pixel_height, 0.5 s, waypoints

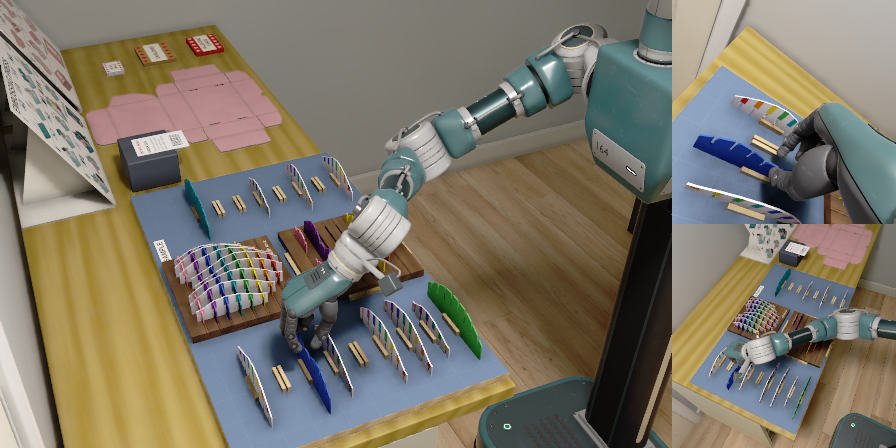R -51 866 875, -8 100 -3, -94 -9 -32, 5, tips 14 33 125, 16 61 125, 6 44 74, -10 40 66, -22 39 59. Camera 947, 0 59 81, 100 1 0

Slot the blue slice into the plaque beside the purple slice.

R306349066500500500495t500509500i501492500m500500500r500500500l500500500
